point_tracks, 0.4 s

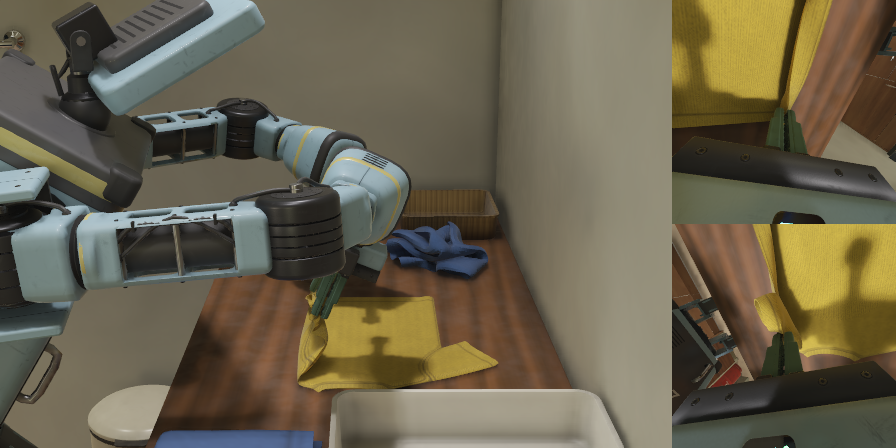R -21 125 1469, -37 88 29, 93 36 8, 4. L -29 107 1713, -46 85 28, -89 -44 -11, 3. Base. Camera 649, -2 -95 -30
0: (351.3, 235.8, 1.434)
1: (313.6, 304.1, 1.468)
2: (328.6, 309.8, 1.470)
10: (349.8, 226.3, 1.679)
11: (311.9, 282.0, 1.711)
12: (324.0, 287.9, 1.714)
base: (0.000, 0.000, 0.000)

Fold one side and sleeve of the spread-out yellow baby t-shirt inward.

0: (379.2, 246.5, 1.440)
1: (335.2, 311.3, 1.472)
2: (350.5, 318.4, 1.475)
10: (360.6, 232.6, 1.683)
11: (317.7, 284.8, 1.713)
12: (327.4, 290.7, 1.716)
